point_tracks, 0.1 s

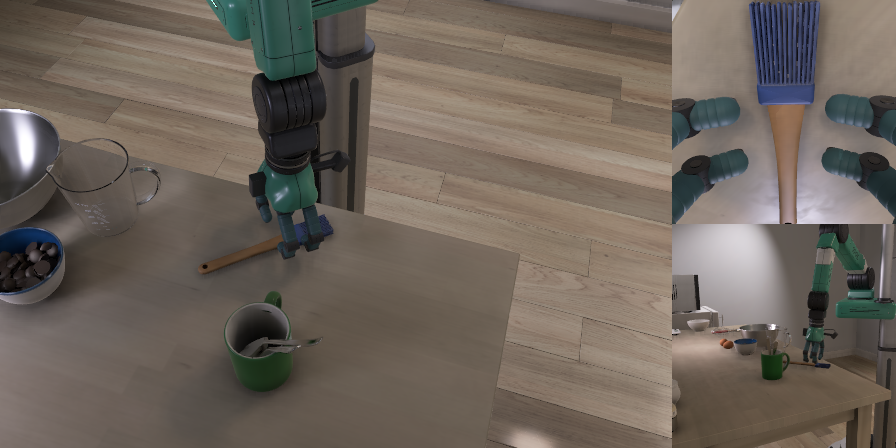R -75 13 947, -7 65 75, 42 70 -57, 47, tips 18 -32 131, 18 31 131, -18 31 131, -18 -31 131. Camera 763, 0 -63 -78
0: (286.3, 174.7, 0.856)
1: (277.0, 216.0, 0.966)
2: (293.8, 247.6, 0.928)
3: (0.018, -0.032, 0.131)
4: (0.018, 0.031, 0.131)
5: (-0.018, 0.031, 0.131)
6: (-0.018, -0.031, 0.131)

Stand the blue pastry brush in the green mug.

0: (285.6, 176.2, 0.857)
1: (276.4, 217.4, 0.967)
2: (293.1, 248.9, 0.929)
6: (-0.018, -0.032, 0.131)
